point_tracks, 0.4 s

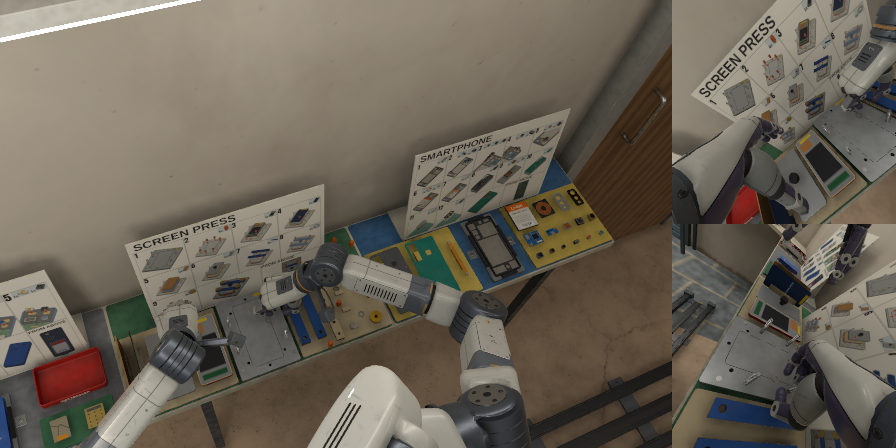R -135 205 1448, -11 51 85, -98 8 -18, 10, tips 18 29 107, 18 64 108, 7 44 74, -10 40 66, -21 39 59. L -291 229 1273, -8 51 86, 24 84 -48, 96, tips 15 12 123, 21 -106 124, 4 -106 125, -13 -107 122, -28 -104 102. Base. Camera 1404, 8 -51 -86
0: (278.1, 290.5, 1.346)
1: (282.8, 311.6, 1.451)
2: (269.8, 313.1, 1.445)
3: (0.018, 0.029, 0.107)
4: (0.018, 0.064, 0.108)
5: (0.007, 0.044, 0.074)
6: (-0.010, 0.040, 0.066)
7: (-0.021, 0.039, 0.059)
10: (183.6, 313.6, 1.171)
11: (194.7, 364.1, 1.246)
12: (187.4, 310.5, 1.301)
13: (0.015, 0.012, 0.123)
14: (0.021, -0.106, 0.124)
15: (0.004, -0.106, 0.125)
16: (-0.013, -0.107, 0.122)
17: (-0.028, -0.104, 0.102)
base: (0.000, 0.000, 0.000)

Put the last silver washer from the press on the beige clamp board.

0: (268.8, 292.9, 1.360)
1: (273.5, 313.1, 1.466)
2: (260.9, 316.3, 1.458)
3: (0.018, 0.029, 0.106)
7: (-0.022, 0.039, 0.059)
10: (183.5, 313.7, 1.171)
11: (194.7, 364.1, 1.246)
12: (187.4, 310.5, 1.301)
